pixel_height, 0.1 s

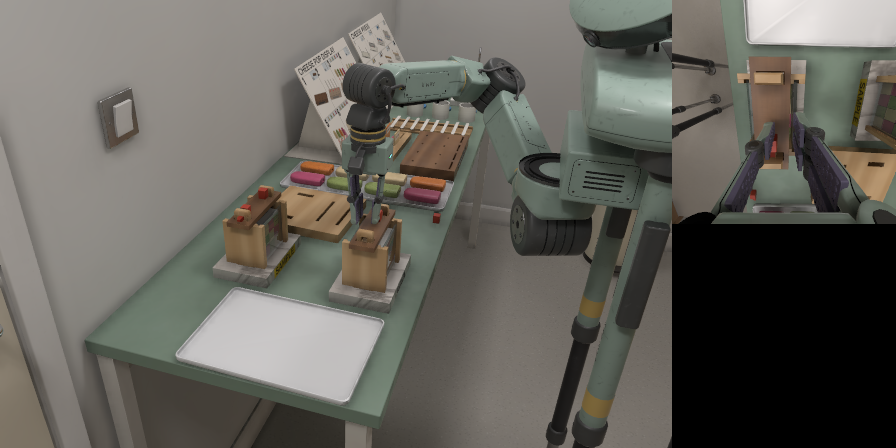R 58 541 1007, 1 100 -1, -95 1 33, 23. Base. Camera 694, 0 49 87, 100 0 0

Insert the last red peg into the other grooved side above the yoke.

R367209153500500500500 B500500500
